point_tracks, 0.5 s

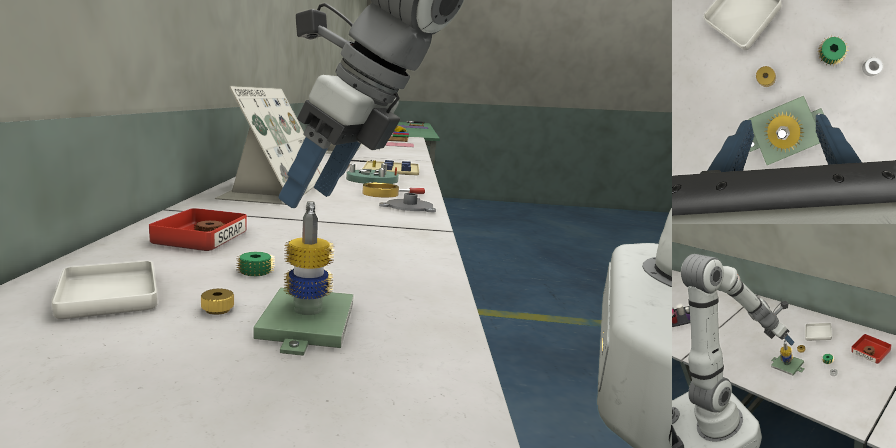R -28 -39 545, -45 78 42, 45 -21 87, 64. Camera 254, 4 -97 -25
0: (362.3, 87.2, 0.495)
1: (288.6, 193.3, 0.509)
2: (327.1, 181.7, 0.582)

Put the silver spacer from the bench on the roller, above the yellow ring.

0: (346.0, 86.0, 0.578)
1: (283.8, 176.2, 0.603)
2: (326.3, 169.3, 0.669)
